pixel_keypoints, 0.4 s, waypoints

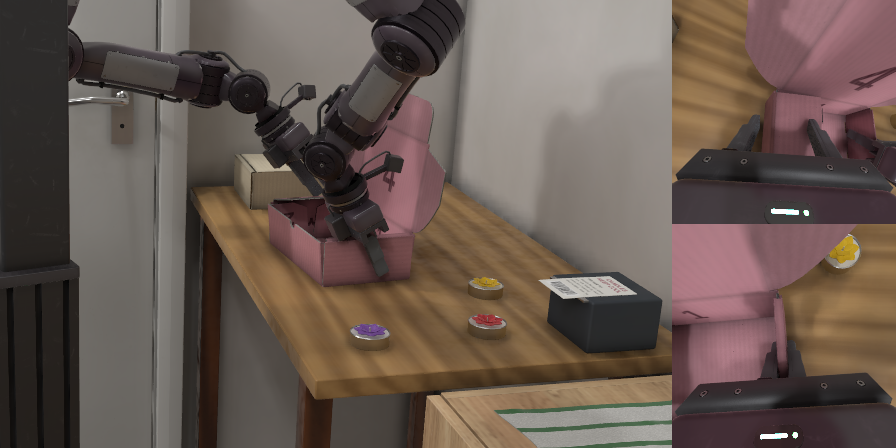R 66 65 1760, 36 82 43, 41 28 -87, 9. L -22 -62 1930, 60 77 22, 38 -3 -93, 66. Base. Camera 581, 6 -96 -28

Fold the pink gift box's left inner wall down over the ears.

R512469500537559499543566502 L446391498495473505480473496 B500500500
